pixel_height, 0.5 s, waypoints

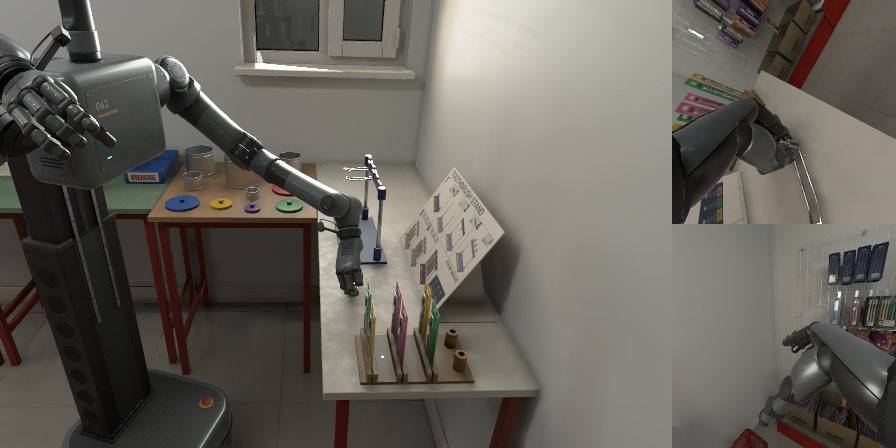R -312 195 598, 75 65 -11, 20 -39 -90, 96, tips 17 -13 122, 29 106 123, 6 107 125, -18 107 121. L 69 748 1039, 30 95 -4, 19 -2 98, 7, tips 17 -34 123, 24 -58 125, 6 -57 124, -13 -40 65. Base. Camera 772, 1 47 88, 100 -3 0

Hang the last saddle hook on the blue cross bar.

R094135577 L352255111500470500493t504469487i498520491m500512494r500500494 B500500500
